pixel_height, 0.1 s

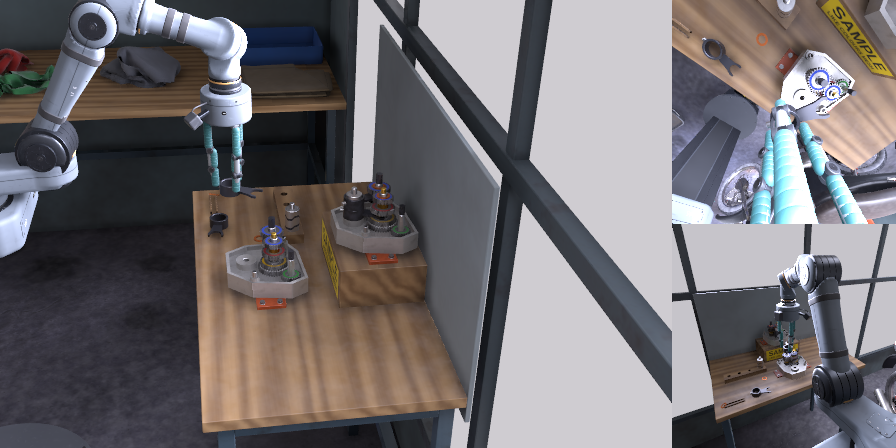R -203 808 1604, 0 100 0, 100 0 3, 43. Base. Camera 1020, 1 49 87, 100 -2 0

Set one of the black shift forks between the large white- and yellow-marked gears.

R226185211500485500492
